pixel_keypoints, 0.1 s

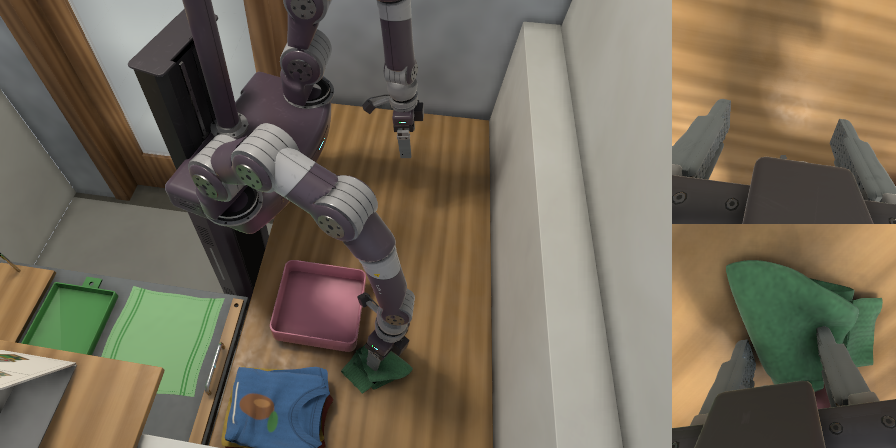R 108 308 1154, -7 64 76, -66 54 -52, 57. L 190 -224 1300, 19 58 79, -18 81 -56, 92. Base. Camera 1957, -1 -56 -83

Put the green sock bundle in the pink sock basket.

R551658502553678501534708504 L567321500 B500500500
